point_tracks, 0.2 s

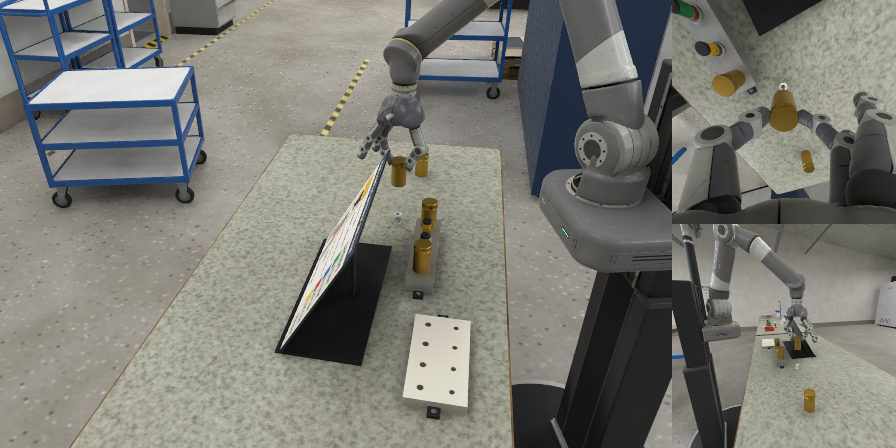R 163 -165 1492, 1 84 54, -76 -35 55, 33, tips 0 -30 175, 30 98 175, 0 27 178, -30 98 176. Base. Camera 854, -2 -84 -54
0: (401.2, 114.5, 1.427)
1: (407.1, 161.5, 1.477)
2: (390.2, 155.6, 1.506)
3: (0.000, -0.030, 0.175)
4: (0.030, 0.098, 0.175)
5: (0.000, 0.027, 0.178)
6: (-0.030, 0.098, 0.176)
base: (0.000, 0.000, 0.000)

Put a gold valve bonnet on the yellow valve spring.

0: (416.9, 112.0, 1.386)
1: (420.4, 159.7, 1.440)
2: (407.9, 155.4, 1.462)
3: (0.000, -0.016, 0.171)
4: (0.030, 0.098, 0.176)
5: (0.000, 0.006, 0.170)
